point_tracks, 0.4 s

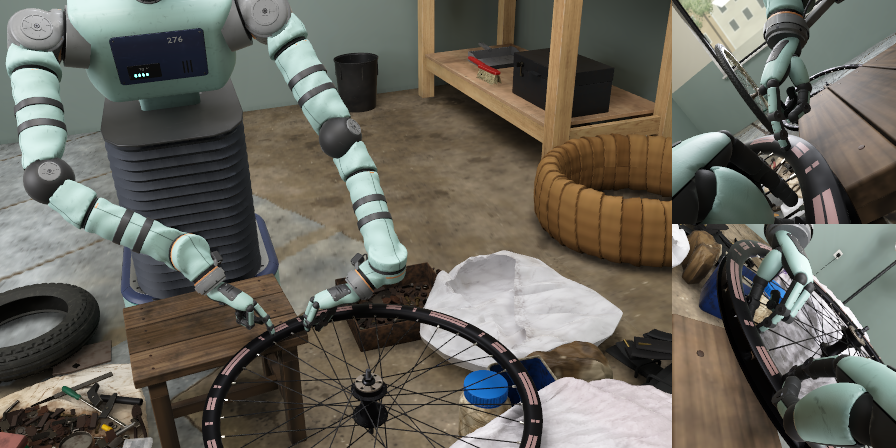R -178 217 1354, 15 90 41, 87 8 -48, 0, tips 28 65 79, 24 92 102, 5 34 54. L -46 210 1369, -37 82 42, 79 4 61, 4, tips 12 -27 104, 13 -52 105, 6 -36 62. Camera 1116, -6 -89 -45
0: (234.5, 279.1, 1.304)
1: (242.8, 329.8, 1.359)
2: (250.8, 331.4, 1.349)
3: (0.028, 0.065, 0.079)
4: (0.024, 0.092, 0.102)
5: (0.005, 0.034, 0.054)
10: (334.7, 279.4, 1.318)
11: (317.5, 325.5, 1.377)
12: (307.8, 326.1, 1.362)
13: (0.012, -0.027, 0.104)
14: (0.013, -0.052, 0.105)
15: (0.006, -0.036, 0.062)

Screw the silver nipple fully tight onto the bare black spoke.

0: (234.7, 279.6, 1.305)
1: (242.7, 330.3, 1.359)
2: (250.8, 331.9, 1.350)
3: (0.028, 0.066, 0.079)
4: (0.025, 0.091, 0.102)
5: (0.005, 0.034, 0.055)
10: (334.3, 278.8, 1.319)
11: (317.1, 324.9, 1.377)
12: (307.4, 325.5, 1.362)
13: (0.013, -0.027, 0.104)
